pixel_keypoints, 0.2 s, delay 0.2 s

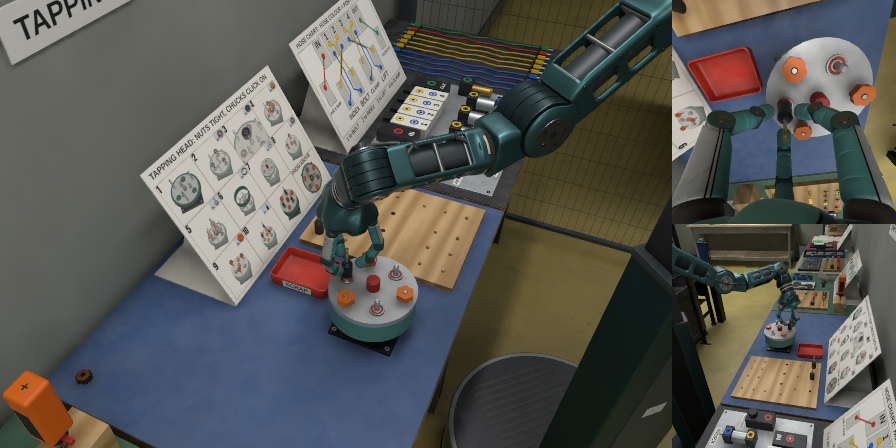R 18 60 997, 0 74 68, 41 62 -67, 29, tips 0 -22 152, 20 11 152, -20 12 152. Base. Camera 846, -1 -73 -68

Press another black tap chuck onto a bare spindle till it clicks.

R508417467500488472515517468t500499500i501501500m499500500 B500500500
